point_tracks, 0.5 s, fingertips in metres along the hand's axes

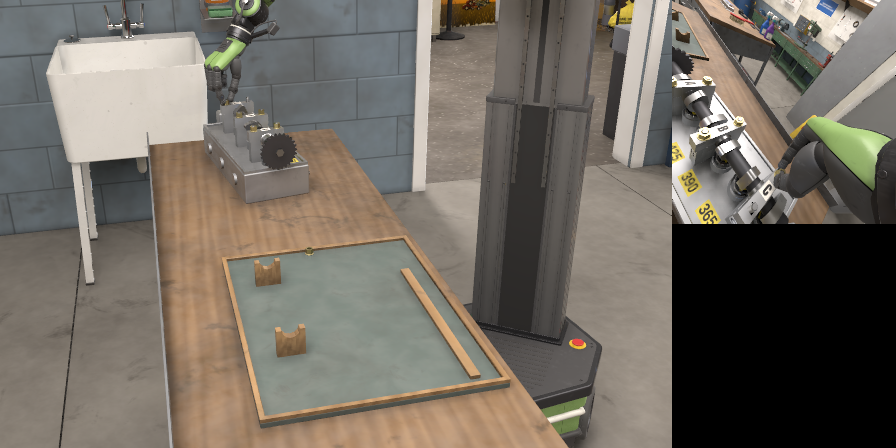R -265 -306 1919, 1 91 42, -72 30 -63, 1, tips 15 36 124, 16 59 126, 7 45 70, -10 42 62. Base. Camera 1562, -1 -90 -43
0: (222.0, 46.9, 1.869)
1: (229.1, 95.7, 1.926)
2: (222.1, 97.4, 1.912)
3 thumb: (0.015, 0.036, 0.124)
4 index: (0.016, 0.059, 0.126)
5 middle: (0.007, 0.045, 0.070)
6 ring: (-0.010, 0.042, 0.062)
base: (0.000, 0.000, 0.000)

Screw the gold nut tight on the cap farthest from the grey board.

0: (222.2, 47.0, 1.869)
1: (230.3, 95.4, 1.928)
2: (221.2, 97.7, 1.911)
3 thumb: (0.008, 0.032, 0.124)
4 index: (0.023, 0.062, 0.126)
5 middle: (0.007, 0.045, 0.069)
